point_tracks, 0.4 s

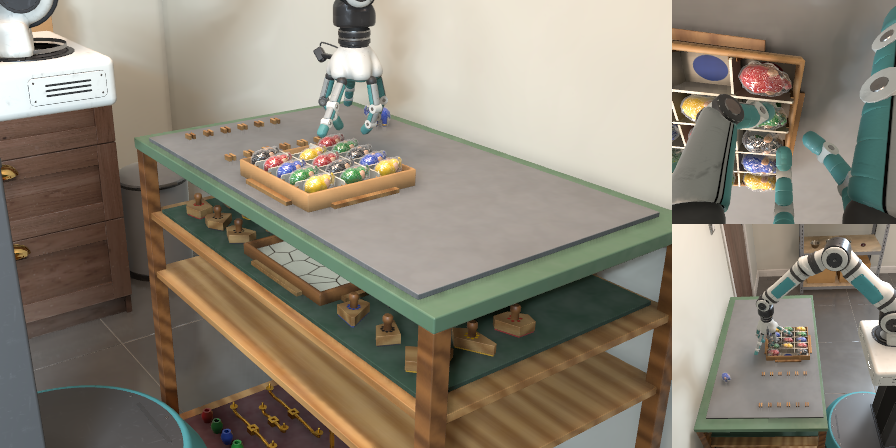R 35 -192 1601, 1 92 38, 98 8 -21, 42, tips 0 -29 147, 111 -36 131, 17 24 147, -17 24 147, -111 -36 131. Base. Camera 522, 0 -92 -38
0: (353.4, 59.6, 1.555)
1: (337.6, 121.5, 1.607)
2: (369.4, 123.1, 1.595)
3: (0.000, -0.029, 0.147)
4: (0.111, -0.036, 0.131)
5: (0.017, 0.024, 0.147)
6: (-0.017, 0.024, 0.147)
7: (-0.111, -0.036, 0.131)
base: (0.000, 0.000, 0.000)

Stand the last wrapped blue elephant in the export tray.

0: (363.5, 48.3, 1.656)
1: (350.3, 109.6, 1.690)
2: (377.2, 105.5, 1.715)
4: (0.113, -0.037, 0.129)
7: (-0.113, -0.037, 0.129)
